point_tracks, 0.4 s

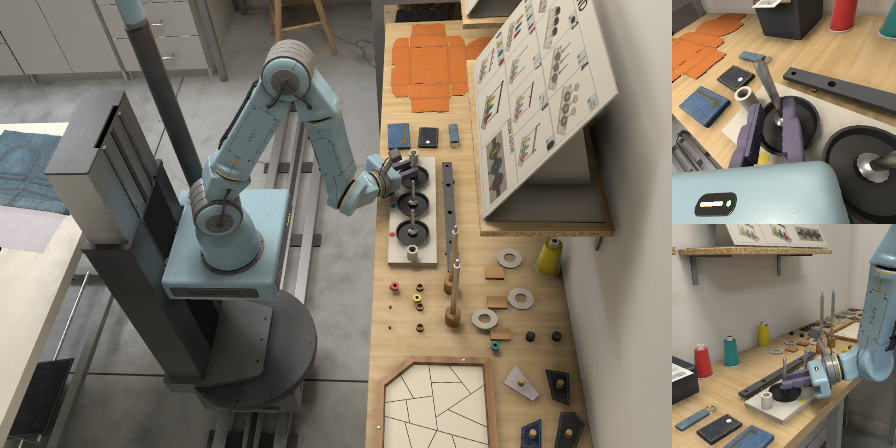R 185 -130 1535, 83 -33 44, 55 61 -57, 22. Base. Camera 1169, -10 -63 -77
0: (371.4, 184.2, 1.482)
1: (406.1, 164.6, 1.547)
2: (416.7, 174.3, 1.523)
base: (0.000, 0.000, 0.000)

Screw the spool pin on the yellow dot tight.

0: (379.7, 173.1, 1.447)
1: (406.9, 163.7, 1.540)
2: (418.9, 172.6, 1.517)
